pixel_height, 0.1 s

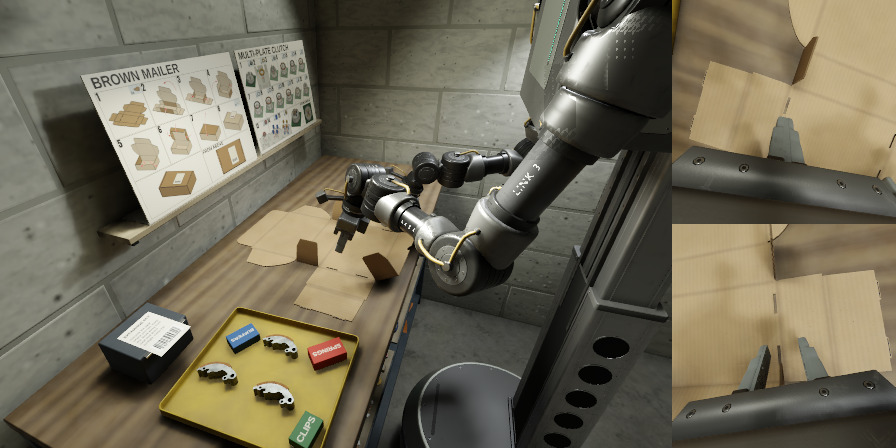R 148 565 954, -46 88 14, 29 0 96, 40. L -2 519 737, -29 95 9, 30 0 95, 0. Base. Camera 604, -1 52 85, 100 3 0

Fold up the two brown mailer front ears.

R378220026500500500500 L339247083500500500500 B500500500
